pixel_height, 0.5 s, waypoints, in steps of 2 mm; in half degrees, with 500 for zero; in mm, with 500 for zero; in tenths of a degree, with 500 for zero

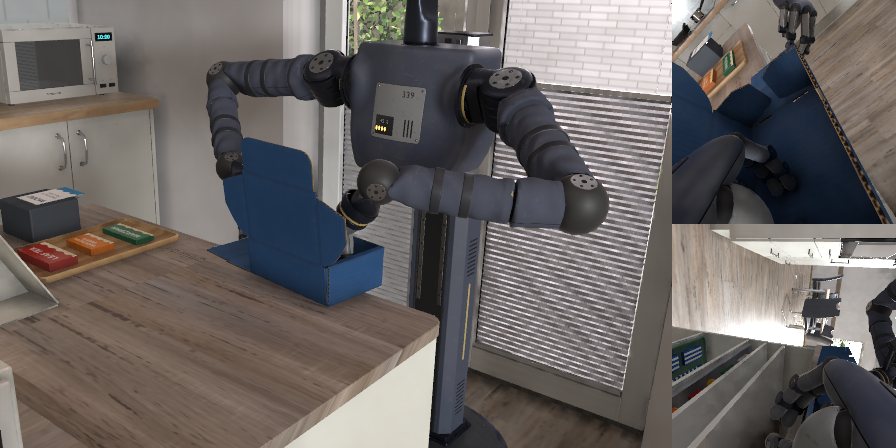R -170 527 1403, -22 61 -76, 96 -2 -29, 11, tips 15 34 124, 23 60 125, 7 61 126, -10 40 66, -22 39 59. L -6 492 1153, -2 100 -5, 82 -1 -57, 29, tips 14 -23 124, 23 -66 124, 6 -69 125, -9 -41 63, -21 -40 57. Base. Camera 1379, 1 32 95, 100 -2 0

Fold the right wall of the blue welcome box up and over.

R245223456511507488512t500493500i501507500m500508499r500500500l500500500 L327290432500500498503t501500501i500496502m500499500r499500501l500500501
